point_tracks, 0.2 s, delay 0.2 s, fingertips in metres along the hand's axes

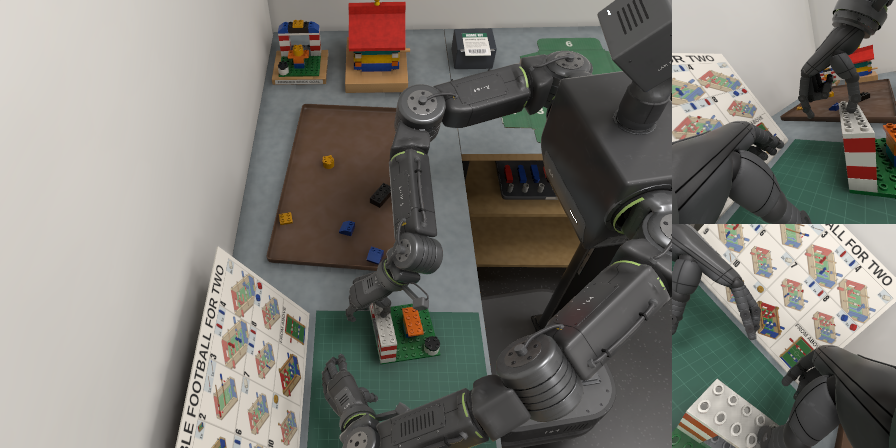R 64 186 1108, 8 63 78, -99 13 -1, 33, tips 13 8 103, 13 70 105, 5 37 62, -8 33 55, -18 33 50. L 40 299 1063, 24 6 97, 68 71 -21, 81, tips 13 10 103, 18 -89 104, 3 -90 105, -11 -90 102, -24 -88 86. Base. Camera 1093, -5 -61 -79
0: (364.8, 282.7, 1.015)
1: (379.8, 313.1, 1.108)
2: (354.0, 316.6, 1.108)
3 thumb: (0.013, 0.008, 0.103)
4 index: (0.013, 0.070, 0.105)
5 middle: (0.005, 0.037, 0.062)
6 ring: (-0.008, 0.033, 0.055)
7 little: (-0.018, 0.033, 0.050)
10: (341.4, 392.8, 0.946)
11: (373.3, 397.7, 1.052)
12: (337.9, 357.9, 1.073)
13 thumb: (0.013, 0.010, 0.103)
14 index: (0.018, -0.089, 0.104)
15 middle: (0.003, -0.090, 0.105)
16 ring: (-0.011, -0.090, 0.102)
17 little: (-0.024, -0.088, 0.086)
base: (0.000, 0.000, 0.000)

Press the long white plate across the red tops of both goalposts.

0: (365.8, 278.7, 1.003)
1: (379.2, 309.7, 1.097)
2: (353.1, 312.9, 1.096)
3 thumb: (0.012, 0.008, 0.105)
10: (339.3, 394.1, 0.947)
11: (371.6, 398.8, 1.053)
12: (336.2, 359.0, 1.074)
